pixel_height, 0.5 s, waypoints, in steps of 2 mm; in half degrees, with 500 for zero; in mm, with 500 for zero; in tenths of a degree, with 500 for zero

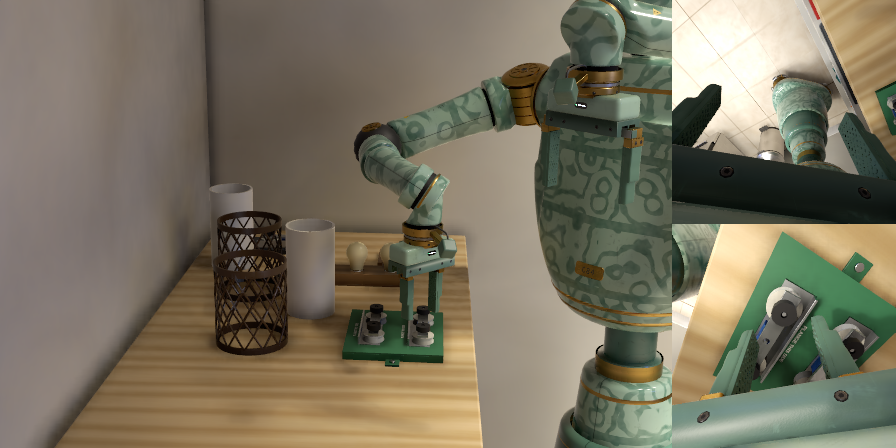R 146 622 1628, 0 100 0, -79 0 -61, 50. L 325 314 1267, 0 100 0, -64 0 77, 110. Base. Camera 1593, 0 28 96, 100 0 0

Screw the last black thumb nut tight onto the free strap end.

R400251525500500500500 L586184640 B500500500
